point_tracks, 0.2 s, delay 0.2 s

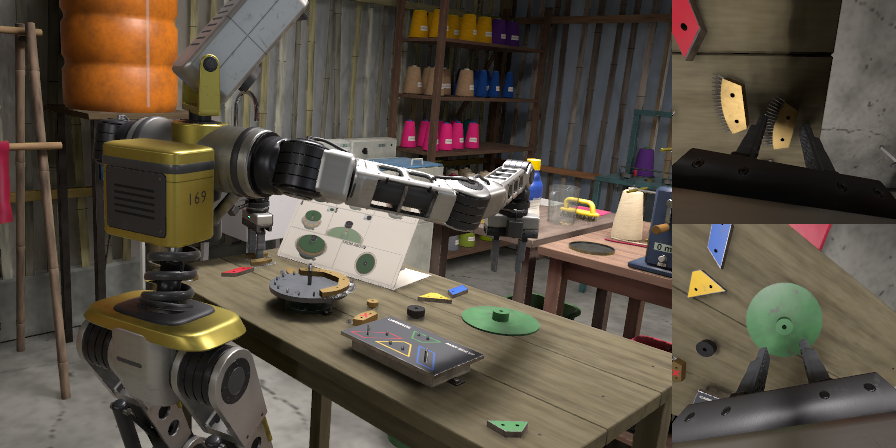R 382 95 1472, -5 97 22, 100 6 -4, 42. L -231 81 1891, -6 97 23, -50 -22 84, 46. Base. Camera 534, 6 -97 -22
0: (511.3, 213.2, 1.445)
1: (491.3, 264.5, 1.473)
2: (519.0, 266.3, 1.471)
10: (256.1, 210.6, 1.864)
11: (250.5, 248.3, 1.919)
12: (259.4, 254.2, 1.863)
base: (0.000, 0.000, 0.000)

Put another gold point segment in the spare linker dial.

0: (511.4, 213.2, 1.445)
1: (491.3, 264.5, 1.473)
2: (519.0, 266.3, 1.471)
10: (256.1, 209.5, 1.863)
11: (253.5, 249.3, 1.899)
12: (256.3, 251.2, 1.882)
